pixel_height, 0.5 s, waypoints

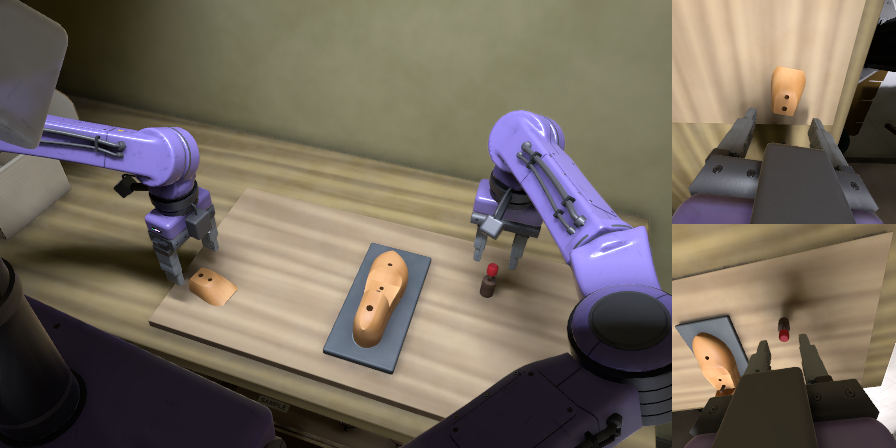R 239 643 598, 0 100 0, 94 0 -35, 42. L -242 678 625, 0 100 0, -50 0 -86, 76. Base. Camera 755, -1 69 72, 100 1 0

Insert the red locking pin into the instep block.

R492266081500500500500 L197277030 B501500500
